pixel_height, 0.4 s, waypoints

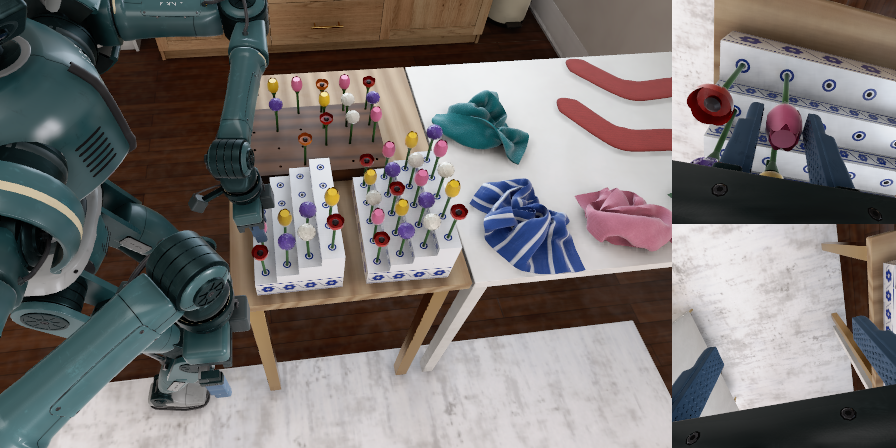R -130 627 223, 0 100 0, -12 0 99, 110. L -123 803 526, 14 99 1, -13 1 99, 35. Base. Camera 945, 3 83 56, 100 -3 0

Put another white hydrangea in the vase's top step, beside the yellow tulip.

L259208193500500500509 B500500500
